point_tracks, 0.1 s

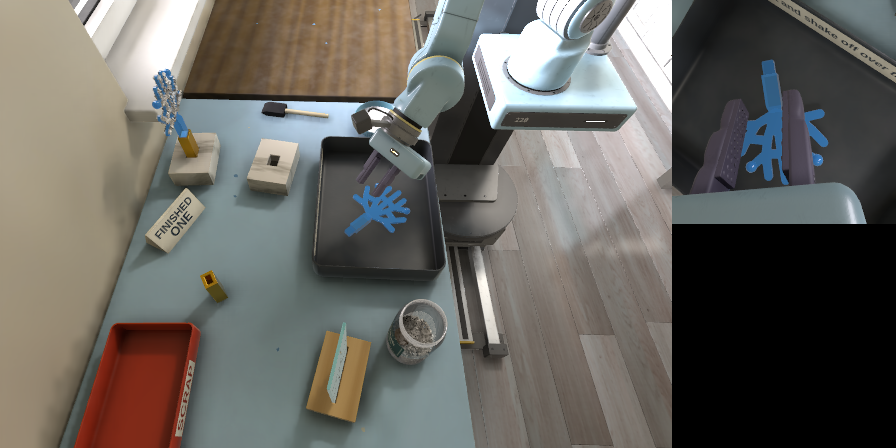R 51 -81 641, -54 76 37, -67 -65 37, 28. Base. Camera 614, 1 -51 -86
0: (405.5, 118.0, 0.597)
1: (373.7, 185.2, 0.632)
2: (354.9, 169.0, 0.650)
base: (0.000, 0.000, 0.000)

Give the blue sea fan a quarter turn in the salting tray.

0: (405.0, 120.9, 0.600)
1: (373.4, 187.6, 0.636)
2: (354.7, 171.4, 0.653)
